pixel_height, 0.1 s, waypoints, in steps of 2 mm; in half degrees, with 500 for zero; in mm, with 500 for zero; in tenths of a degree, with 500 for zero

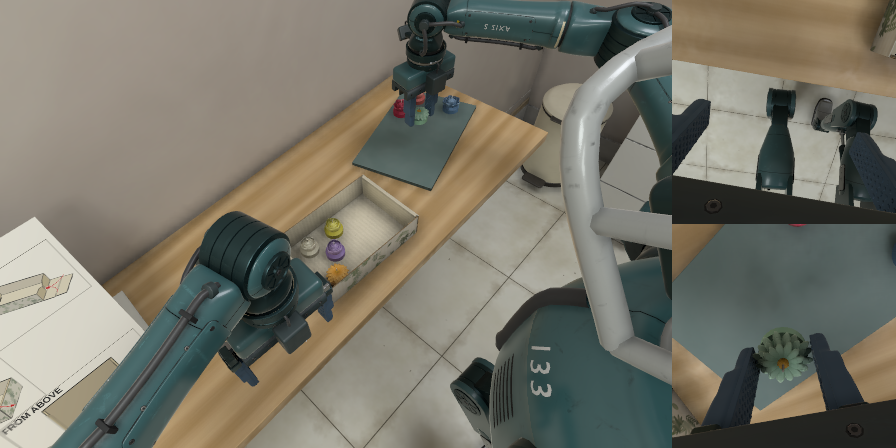R 119 566 682, 0 100 1, 84 0 55, 41. L -106 506 191, -1 100 0, 75 1 66, 110. Base. Camera 1477, -7 80 59, 100 9 0

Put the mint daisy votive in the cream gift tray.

R412123455499503500497 L288342485500501500500 B501500500
